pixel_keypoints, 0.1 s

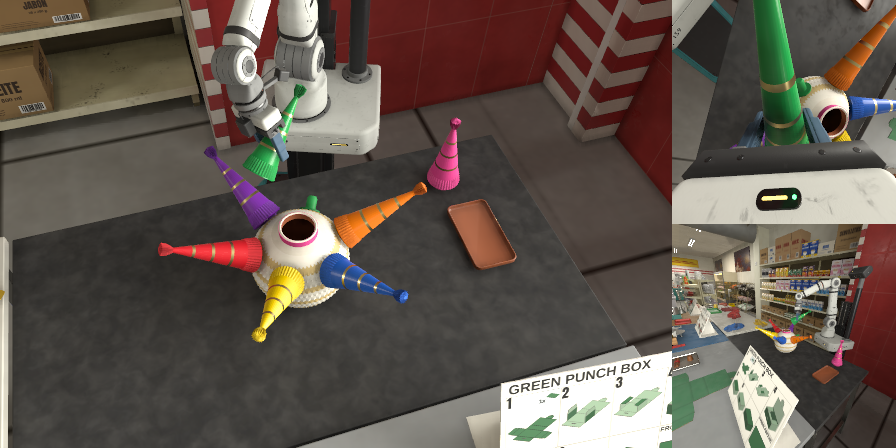R -135 -161 1380, 28 65 71, 68 39 -62, 53. Base. Camera 1290, 1 -61 -79

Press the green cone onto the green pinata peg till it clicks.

R439326519444382516465394526 B500500500
